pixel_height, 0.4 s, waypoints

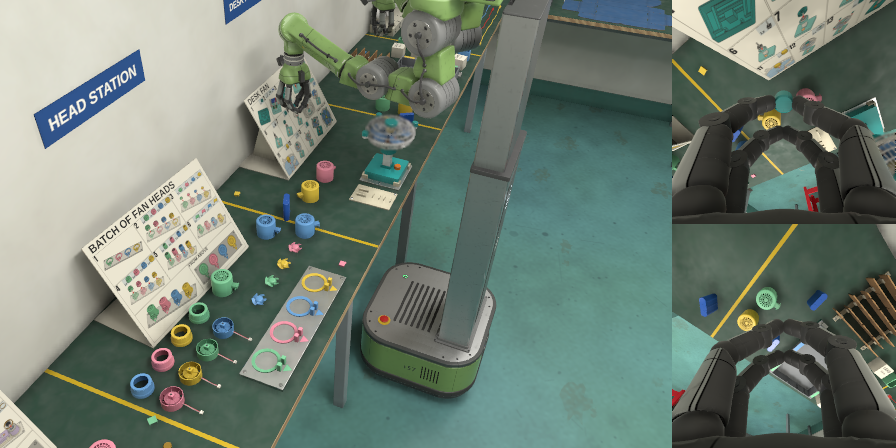R 195 898 2212, 1 100 0, -37 1 93, 0, tips 19 -6 146, 18 7 146, -18 6 146, -18 -7 146. L -103 940 1700, 1 100 0, 82 0 57, 13, tips 18 14 146, 18 -15 145, -18 -5 146, -18 4 146. Base. Camera 1197, 2 64 77, 100 -3 0

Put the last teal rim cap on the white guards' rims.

R383030302500500501500t500503499i500496498m500497499r500504499 L296105260500500501487t500480490i500530485m500531480r500469479 B409503503
